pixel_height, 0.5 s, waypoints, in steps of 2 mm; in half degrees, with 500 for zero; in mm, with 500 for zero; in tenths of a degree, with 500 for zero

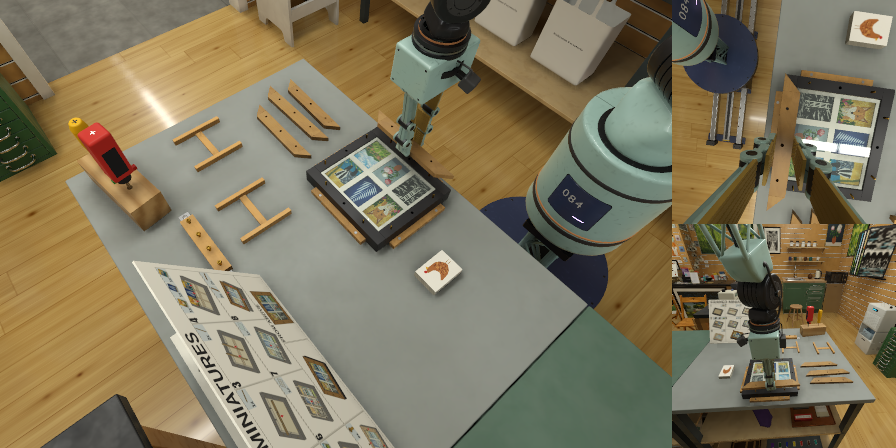R 166 672 603, -2 100 2, -77 0 -63, 27. Base. Camera 1583, 1 86 51, 100 -1 0

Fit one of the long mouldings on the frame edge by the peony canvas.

R411145448497500498490 B500500500
